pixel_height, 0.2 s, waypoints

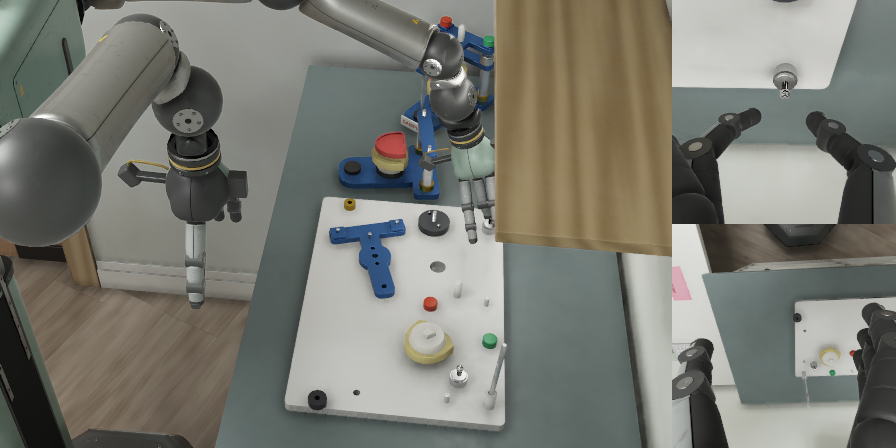R -163 844 822, 0 100 0, 9 0 100, 126, tips 0 -75 145, 23 74 147, 0 74 147, -23 74 147. L 276 1134 1229, 37 93 -6, 19 -1 98, 40, tips 0 29 145, 23 -102 129, 0 -28 146, -23 -101 131. Base. Camera 1223, 0 70 72, 100 0 0

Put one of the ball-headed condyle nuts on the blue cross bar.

R207251378500500500500 L490205078500500500501t500500500i500501501m500500500r500498498 B500500500
